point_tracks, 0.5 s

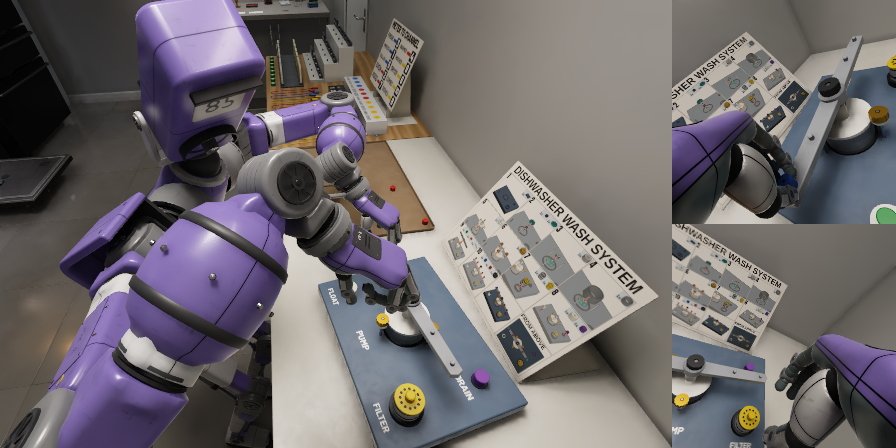R 50 103 482, 1 75 66, 100 6 -8, 39, tips 15 20 125, 24 74 126, 6 74 126, -10 40 66. L 102 53 813, 6 79 60, -92 -19 34, 7, tips 16 -36 124, 24 -59 125, 5 -58 125, -10 -43 56. Base. Camera 730, -1 -75 -66
0: (377.6, 234.3, 0.403)
1: (349.7, 295.7, 0.485)
2: (392.6, 299.0, 0.480)
3: (0.015, 0.020, 0.125)
4: (0.024, 0.074, 0.126)
5: (0.006, 0.074, 0.126)
6: (-0.010, 0.040, 0.066)
10: (379.6, 203.2, 0.740)
11: (373.1, 244.6, 0.817)
12: (384.4, 247.1, 0.808)
13: (0.016, -0.036, 0.124)
14: (0.024, -0.059, 0.125)
15: (0.005, -0.058, 0.125)
16: (-0.010, -0.043, 0.056)
base: (0.000, 0.000, 0.000)

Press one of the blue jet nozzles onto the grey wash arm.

0: (378.8, 234.6, 0.403)
1: (350.4, 296.0, 0.485)
2: (393.8, 299.4, 0.480)
10: (382.8, 203.0, 0.731)
11: (375.5, 243.4, 0.811)
12: (383.8, 245.5, 0.805)
13: (0.016, -0.050, 0.119)
14: (0.022, -0.051, 0.122)
15: (0.006, -0.051, 0.122)
